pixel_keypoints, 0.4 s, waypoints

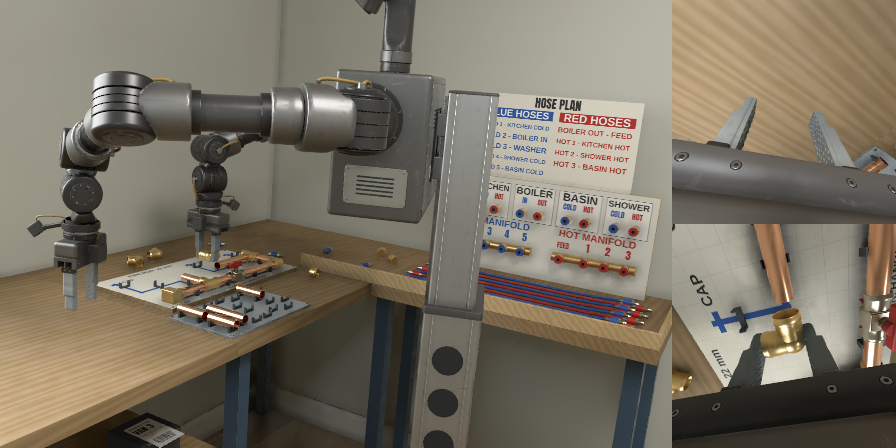R -347 85 1896, -7 98 20, 85 16 -50, 41. L -489 142 1352, -7 98 21, 19 -19 96, 60. Base. Camera 542, 7 -98 -20

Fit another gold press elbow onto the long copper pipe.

R373495503364557502379562505 L246518500257600500235618500 B500500500
